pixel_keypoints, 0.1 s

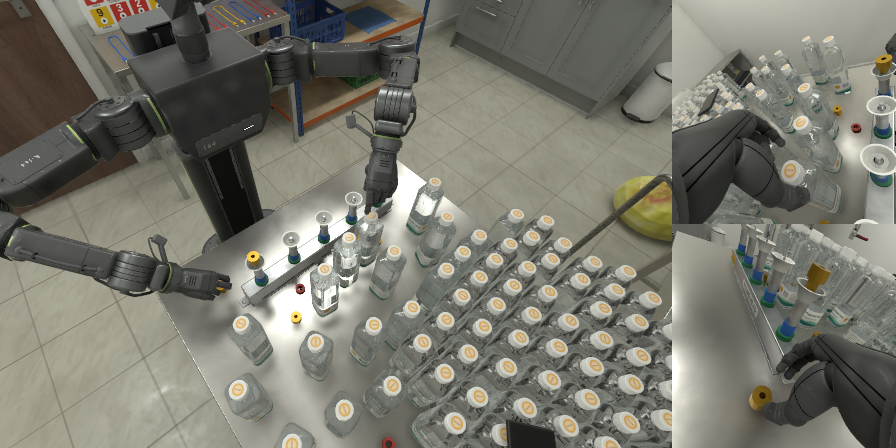R -295 144 809, 1 32 95, 100 9 -4, 37, tips 12 15 105, 20 64 105, 5 64 105, -9 34 55, -18 33 50. L 69 -57 739, -16 56 81, 3 -82 57, 36, tips 13 -6 104, 12 -73 105, 5 -37 63, -8 -34 55, -18 -32 50. Base. Camera 823, 3 -57 -82

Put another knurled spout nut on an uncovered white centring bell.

R363577527372587523392591524t500499500i500500500m500500500r500501500l500500500 L544404500529445503530478497t500501501i500500500m500500500r499500500l500500499 B500500500
